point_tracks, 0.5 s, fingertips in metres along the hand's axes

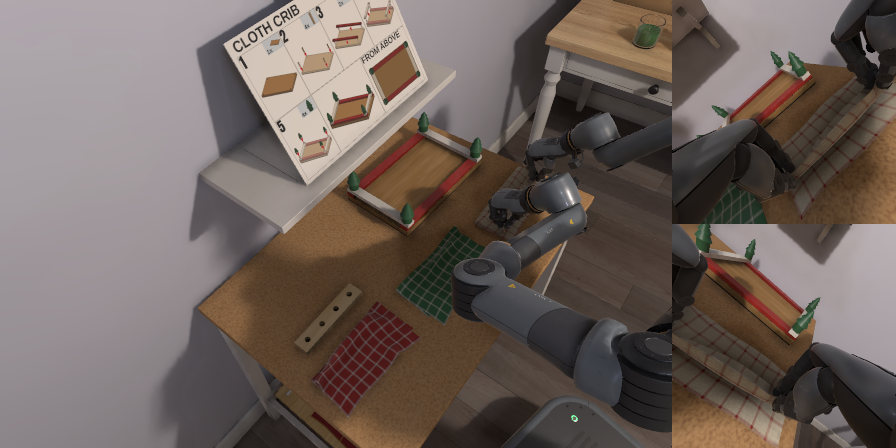R 542 -133 1363, 10 64 77, -76 -45 47, 0, tips 16 36 124, 24 50 125, 6 49 124, -14 43 57. L 429 -8 1276, 8 64 76, 69 52 -51, 0, tips 16 -35 124, 24 -51 125, 6 -49 125, -14 -43 56. Base. Camera 1058, -9 -63 -77
0: (544.1, 140.6, 1.271)
1: (537.7, 175.7, 1.358)
2: (530.8, 172.7, 1.367)
3 thumb: (0.016, 0.036, 0.124)
4 index: (0.024, 0.050, 0.125)
5 middle: (0.006, 0.049, 0.124)
6 ring: (-0.014, 0.043, 0.057)
10: (512.4, 186.9, 1.184)
11: (506.8, 221.7, 1.271)
12: (500.1, 217.7, 1.281)
13 thumb: (0.016, -0.035, 0.124)
14 index: (0.024, -0.051, 0.125)
15 middle: (0.006, -0.049, 0.125)
16 ring: (-0.014, -0.043, 0.056)
base: (0.000, 0.000, 0.000)

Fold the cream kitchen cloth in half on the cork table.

0: (547.2, 145.0, 1.274)
1: (540.7, 179.7, 1.361)
2: (533.8, 176.7, 1.370)
3 thumb: (0.018, 0.052, 0.119)
4 index: (0.023, 0.041, 0.122)
5 middle: (0.006, 0.045, 0.122)
6 ring: (-0.013, 0.043, 0.057)
10: (515.9, 191.7, 1.187)
11: (510.1, 226.1, 1.274)
12: (503.4, 222.1, 1.284)
13 thumb: (0.018, -0.051, 0.119)
14 index: (0.023, -0.044, 0.122)
15 middle: (0.006, -0.041, 0.121)
16 ring: (-0.013, -0.043, 0.057)
